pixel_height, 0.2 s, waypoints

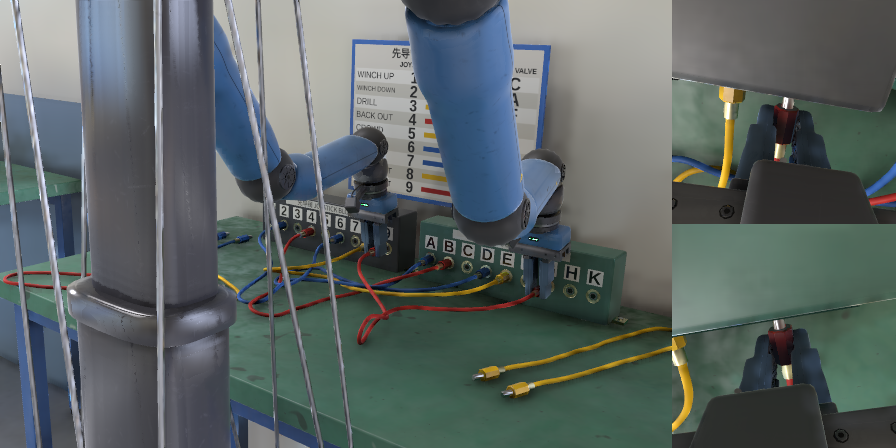R 374 438 1272, 10 99 13, 79 0 -61, 16. L 92 436 1497, 11 98 14, 79 1 -62, 17. Base. Camera 495, 1 25 97, 100 -2 0

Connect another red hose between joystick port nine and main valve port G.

R538287056500500500484 L376248057500500500483 B500500500
